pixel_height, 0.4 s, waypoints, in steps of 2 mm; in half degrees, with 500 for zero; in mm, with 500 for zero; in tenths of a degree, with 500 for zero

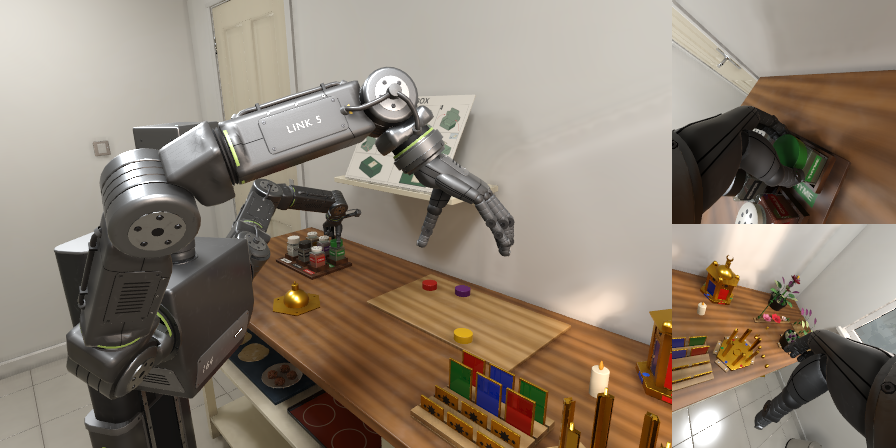R 152 192 535, 0 100 0, 96 0 -28, 81, tips 13 -10 103, 18 89 104, 3 90 105, -11 90 102, -24 88 86. L -25 539 1565, 0 100 0, 20 0 -98, 42, tips 13 -10 105, 21 -63 106, 5 -66 106, -8 -34 55, -18 -32 49. Base. Camera 1491, -1 29 96, 100 5 0

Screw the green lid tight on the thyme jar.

R461241649 L336241476499596500484t501486498i498505498m500508498r500500497l501499498 B500500500
